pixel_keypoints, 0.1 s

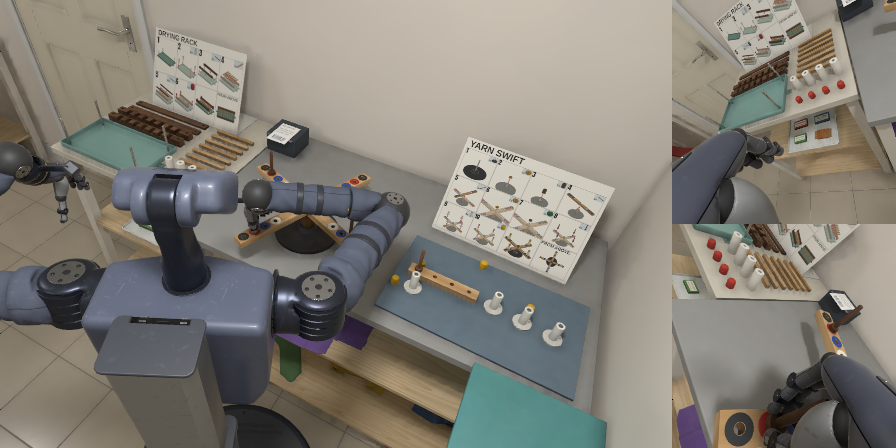R -223 3 1245, -8 72 69, -15 -69 71, 12, tips 16 30 124, 25 56 126, 7 59 125, -10 43 56, -22 42 51. L -631 -55 1102, -7 72 69, -1 69 -72, 96, tips 15 12 123, 21 -106 124, 4 -106 125, -13 -107 122, -28 -104 102. Base. Camera 1009, 7 -72 -69

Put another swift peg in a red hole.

R416452503418506506417498500t501521493i497489496m499489495r500500500l501499501 L222404500 B500500500
